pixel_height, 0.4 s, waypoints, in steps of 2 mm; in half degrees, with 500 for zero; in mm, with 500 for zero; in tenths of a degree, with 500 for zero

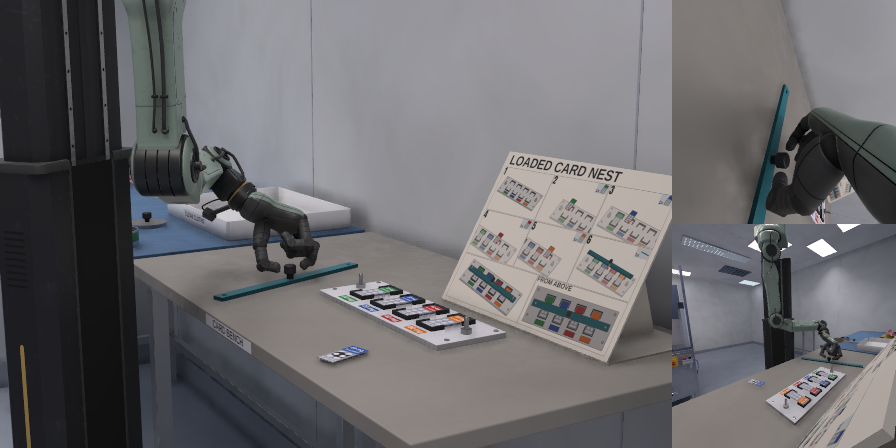R -90 451 1873, 25 82 -52, 90 0 44, 25, tips 22 26 129, 22 87 130, 8 53 89, -13 48 80. Base. Camera 1326, 0 19 98, 100 1 0

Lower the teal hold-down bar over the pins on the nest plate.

R291273435501500500500t500500500i500500500m500500500r500500500 B500500500
